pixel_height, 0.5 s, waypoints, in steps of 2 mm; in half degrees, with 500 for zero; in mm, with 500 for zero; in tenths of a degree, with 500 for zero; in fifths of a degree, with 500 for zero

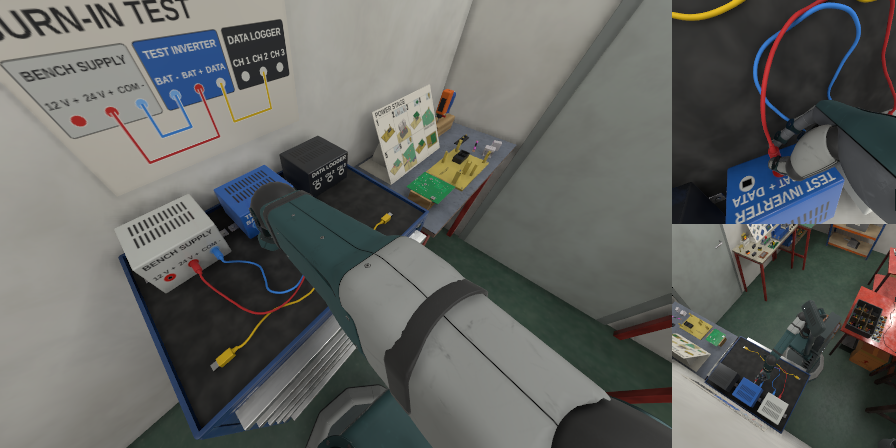R -143 435 373, -7 46 89, -45 78 -44, 0, tips 15 36 124, 26 57 126, 7 45 64. Base. Head 55 50. Camera 1441, 0 77 64, 100 0 0

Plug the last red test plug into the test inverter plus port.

R276219502499500500499t505537481i497463478m500500499 B500500500 E499500
